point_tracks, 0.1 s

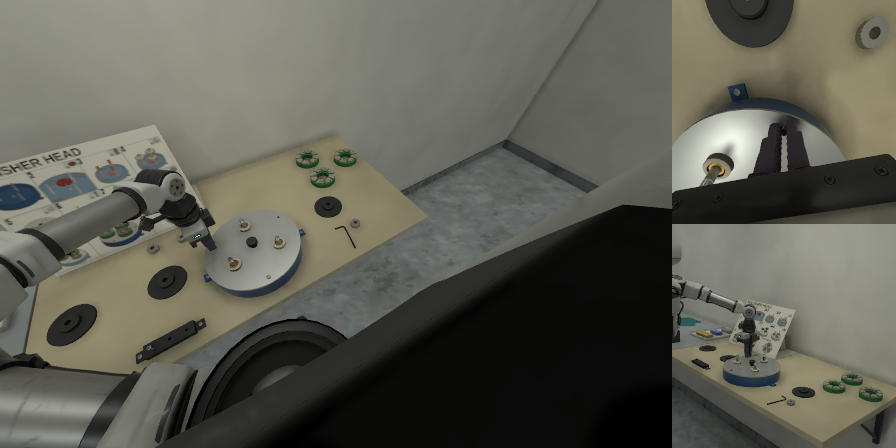R -358 57 638, 1 61 79, -56 -65 51, 8. Base. Camera 603, 0 -61 -79
0: (187.2, 216.5, 0.543)
1: (210.8, 246.7, 0.631)
2: (208.0, 239.7, 0.646)
base: (0.000, 0.000, 0.000)

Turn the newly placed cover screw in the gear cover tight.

0: (187.6, 216.3, 0.544)
1: (208.9, 246.1, 0.632)
2: (210.6, 240.2, 0.645)
